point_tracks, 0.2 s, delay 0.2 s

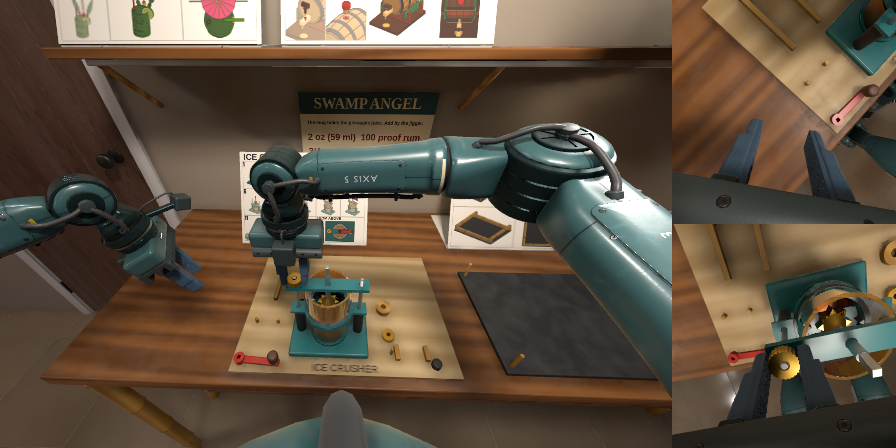R -77 99 445, -1 80 60, 100 2 -1, 27. L -280 102 470, 30 65 70, 47 53 -70, 41. Base. Camera 549, 0 -80 -61
0: (286.0, 225.3, 0.372)
1: (281.0, 275.9, 0.445)
2: (305.9, 276.6, 0.445)
10: (139.3, 237.8, 0.386)
11: (193.5, 285.9, 0.449)
12: (191.8, 264.7, 0.491)
base: (0.000, 0.000, 0.000)

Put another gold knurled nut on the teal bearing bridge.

0: (285.9, 225.5, 0.372)
1: (289.8, 274.3, 0.449)
2: (298.0, 279.1, 0.440)
10: (139.2, 237.7, 0.386)
11: (193.5, 285.9, 0.448)
12: (191.8, 264.7, 0.491)
